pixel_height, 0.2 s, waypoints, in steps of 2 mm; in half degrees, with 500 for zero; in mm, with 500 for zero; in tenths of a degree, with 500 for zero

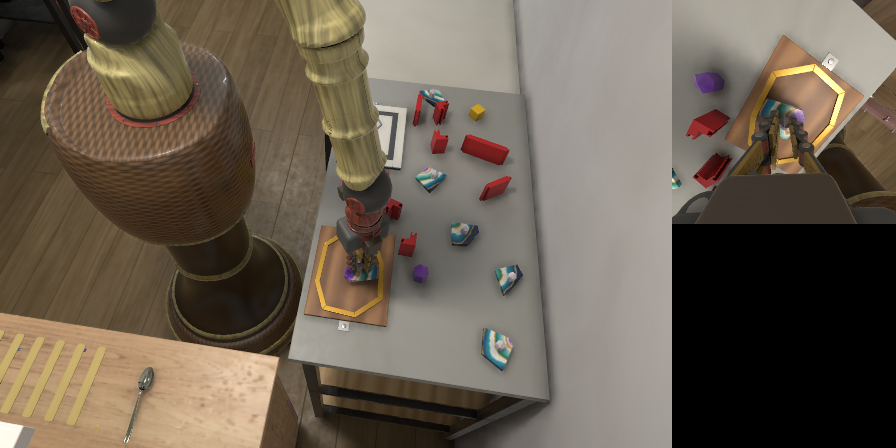R 53 883 427, 0 100 0, -89 0 -45, 15. Base. Camera 1792, 0 86 51, 100 0 0

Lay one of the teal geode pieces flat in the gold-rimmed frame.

R358263453500500500486 B500500500
